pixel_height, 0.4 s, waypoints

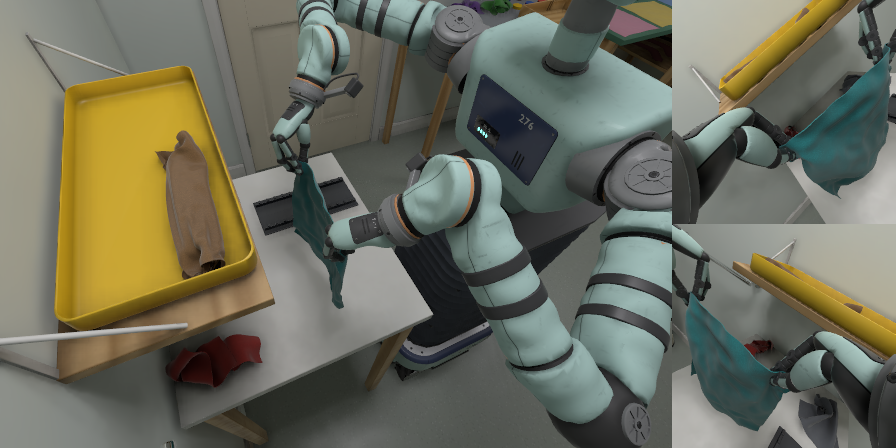R -57 432 442, 15 92 -35, -80 -9 -59, 0, tips 12 32 105, 19 39 104, 6 39 106. L 20 432 269, -13 98 18, 97 9 22, 0, tips 11 -35 104, 19 -39 105, 4 -41 106. Base. Camera 709, 2 80 59, 100 -3 0

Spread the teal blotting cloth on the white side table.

R297167278500500500501t503522491i496489495m498492496 L341251278t504481492i496512494m500509495
